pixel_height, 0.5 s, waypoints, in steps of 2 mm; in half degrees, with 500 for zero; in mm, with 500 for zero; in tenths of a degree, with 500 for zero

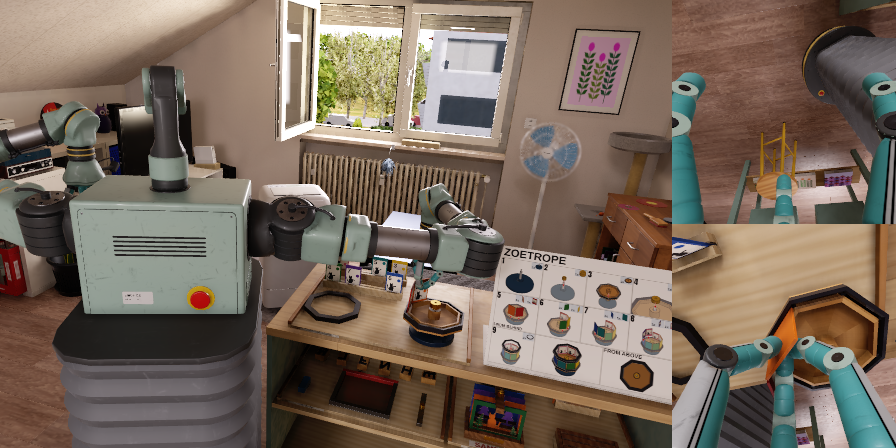R 267 578 1142, -2 100 3, 45 3 -89, 0, tips 0 -10 146, 6 4 145, -6 4 146. L -592 426 1112, 0 100 0, 100 0 10, 142, tips 0 82 147, 71 -41 147, -71 -41 147. Base. Camera 1588, 2 34 94, 100 -6 0

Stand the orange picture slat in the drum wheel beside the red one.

R421283505500497501500t500501500i499499499m501499499 L089217581 B500500500
